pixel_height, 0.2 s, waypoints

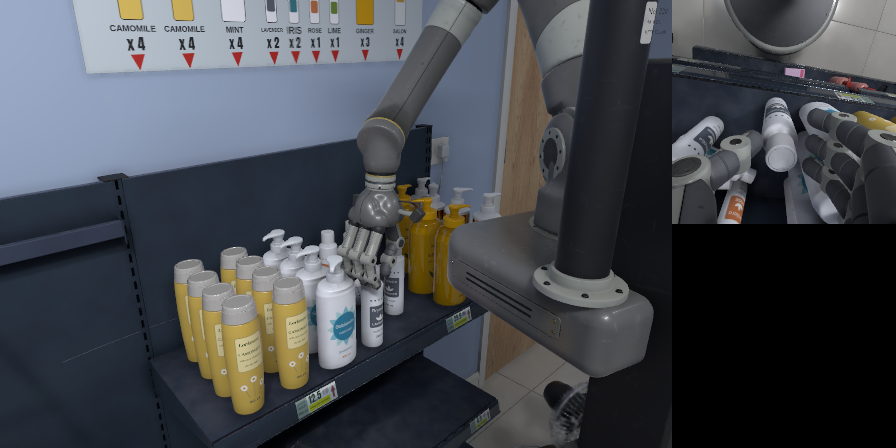R 69 422 899, -6 100 -6, -69 -9 -72, 45, tips 0 -35 176, 30 33 178, 0 33 178, -30 33 178. Base. Camera 601, -1 33 94, 100 3 0

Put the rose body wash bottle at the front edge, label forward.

R370255208500501499499t500500500i500500500m500500500r500500500
